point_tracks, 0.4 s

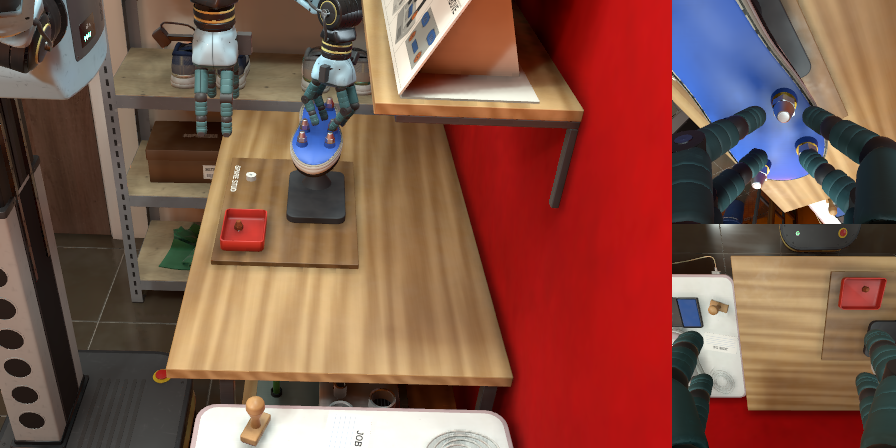R -183 -181 1165, -5 82 57, -2 -57 82, 112, tips 19 -66 131, 19 66 131, -19 66 131, -19 -66 131. L -14 -213 1524, -10 86 50, 86 33 -38, 25, tips 19 21 131, 19 -21 131, -19 -21 131, -19 20 131. Base. Camera 940, 5 -82 -57
0: (214.3, 32.8, 1.096)
1: (213.1, 126.8, 1.111)
2: (222.1, 89.2, 1.219)
3: (0.019, -0.066, 0.131)
4: (0.019, 0.066, 0.131)
5: (-0.019, 0.066, 0.131)
6: (-0.019, -0.066, 0.131)
10: (334.1, 61.4, 1.464)
11: (337.6, 121.5, 1.515)
12: (318.5, 115.4, 1.532)
13: (0.019, 0.021, 0.131)
14: (0.019, -0.021, 0.131)
15: (-0.019, -0.021, 0.131)
16: (-0.019, 0.020, 0.131)
base: (0.000, 0.000, 0.000)

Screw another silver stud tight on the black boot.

0: (214.2, 32.9, 1.096)
1: (213.1, 126.9, 1.111)
2: (222.1, 89.3, 1.219)
10: (337.0, 61.2, 1.464)
11: (346.4, 116.8, 1.533)
12: (326.6, 120.6, 1.514)
13: (0.019, 0.020, 0.131)
